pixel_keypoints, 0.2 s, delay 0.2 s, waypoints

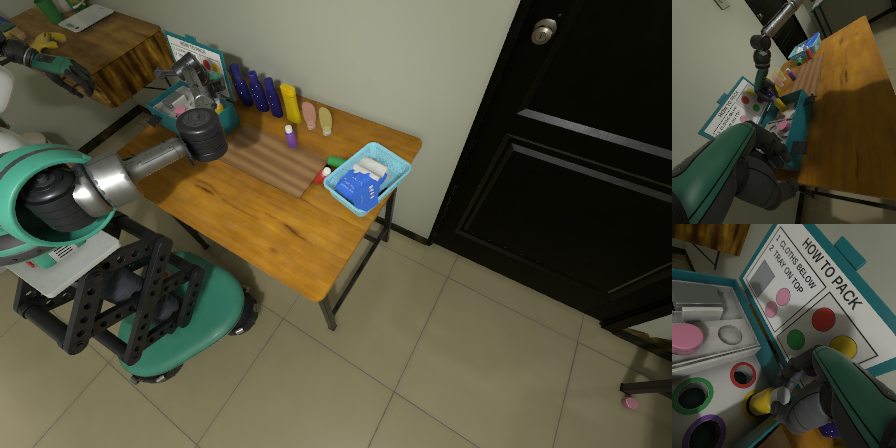R -435 -444 1115, 7 51 86, -2 -86 51, 15, tips 15 31 124, 24 60 125, 6 62 125, -10 43 56, -22 42 51. L -851 -442 1044, 24 49 84, -97 14 19, 22, tips 15 -29 125, 21 -65 125, 4 -65 126, -13 -66 122, -28 -68 109. Base. Camera 1528, -7 -51 -86

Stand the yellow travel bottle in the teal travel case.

R366270502379319506380313499t501514496i499493498m500492497r499499501l500500500 L213254500243306501255302499t500500500i500500500m500501500r500500500l500500500 B500500500
